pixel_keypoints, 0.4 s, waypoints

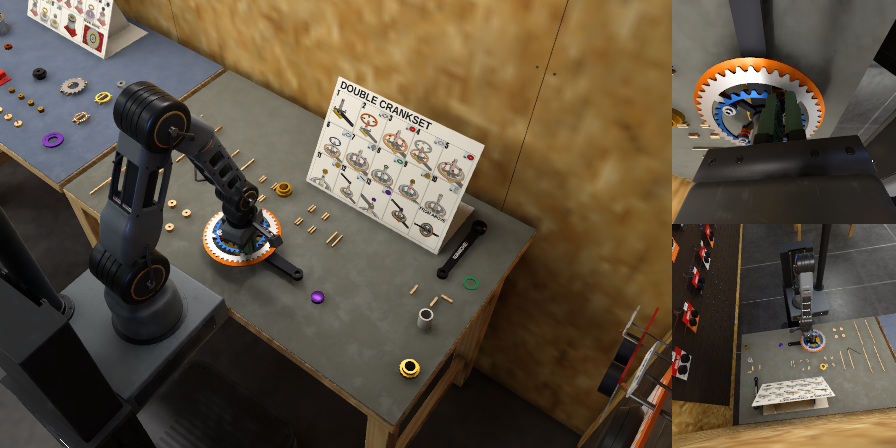R -213 50 1501, 0 63 78, -44 70 -56, 8. Base. Camera 1273, 0 -63 -78

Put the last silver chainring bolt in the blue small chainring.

R403484498412528496406535501 B500500500
